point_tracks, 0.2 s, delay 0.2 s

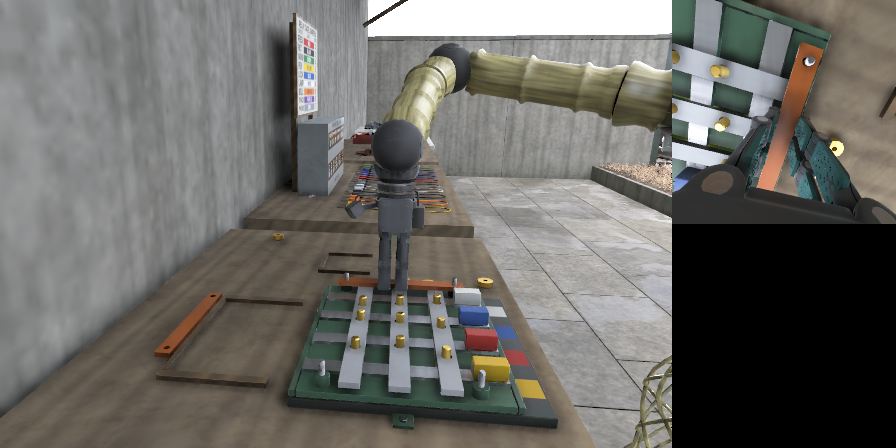R 101 93 879, 0 97 26, 12 -26 96, 24. Base. Camera 373, 1 -97 -26
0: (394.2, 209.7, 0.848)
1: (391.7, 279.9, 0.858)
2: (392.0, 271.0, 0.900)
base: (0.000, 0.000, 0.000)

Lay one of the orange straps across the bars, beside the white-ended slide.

0: (394.0, 209.7, 0.848)
1: (391.5, 281.5, 0.852)
2: (391.9, 269.8, 0.907)
